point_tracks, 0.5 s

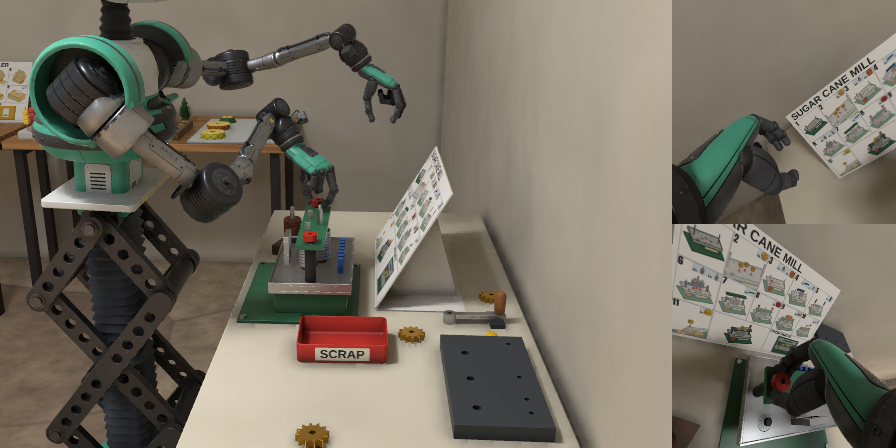R -41 -56 1721, 1 94 34, 89 15 -43, 24, tips 15 27 124, 23 65 125, 6 66 125, -10 43 56, -22 42 51. L 119 -270 1879, -1 95 32, -100 -3 6, 38, tips 16 -20 124, 24 -73 126, 6 -73 125, -10 -40 66, -22 -40 59. Base. Camera 692, 0 -95 -33
0: (316.3, 148.5, 1.679)
1: (309.1, 197.7, 1.730)
2: (325.7, 200.2, 1.711)
3: (0.015, 0.027, 0.124)
4: (0.023, 0.065, 0.125)
5: (0.006, 0.066, 0.125)
6: (-0.010, 0.043, 0.056)
7: (-0.022, 0.042, 0.051)
10: (383.1, 68.1, 1.841)
11: (370.4, 115.9, 1.881)
12: (393.3, 116.3, 1.878)
13: (0.016, -0.020, 0.124)
14: (0.024, -0.073, 0.126)
15: (0.006, -0.073, 0.125)
16: (-0.010, -0.040, 0.066)
17: (-0.022, -0.040, 0.059)
base: (0.000, 0.000, 0.000)

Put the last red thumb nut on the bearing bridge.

0: (316.1, 149.0, 1.680)
1: (312.1, 198.4, 1.729)
2: (322.3, 200.5, 1.714)
3: (0.018, 0.043, 0.120)
4: (0.023, 0.056, 0.123)
5: (0.006, 0.059, 0.122)
7: (-0.022, 0.042, 0.050)
10: (383.2, 68.1, 1.841)
11: (370.5, 116.0, 1.882)
12: (393.4, 116.4, 1.878)
13: (0.015, -0.020, 0.124)
17: (-0.021, -0.040, 0.059)
